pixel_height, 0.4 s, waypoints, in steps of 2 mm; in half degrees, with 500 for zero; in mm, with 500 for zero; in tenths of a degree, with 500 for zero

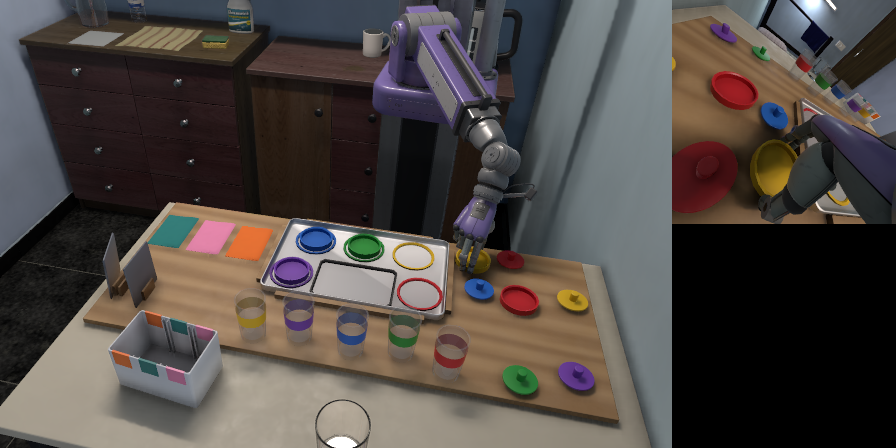R 338 792 939, 0 100 0, -53 0 -85, 74, tips 15 3 122, 24 91 122, 6 92 123, -8 29 70, -16 30 62. Base. Camera 1662, 1 60 80, 100 -2 0

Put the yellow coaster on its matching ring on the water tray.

R471246450500502500485t501513500i499493501m500495500r500499495l500501497 B500500500
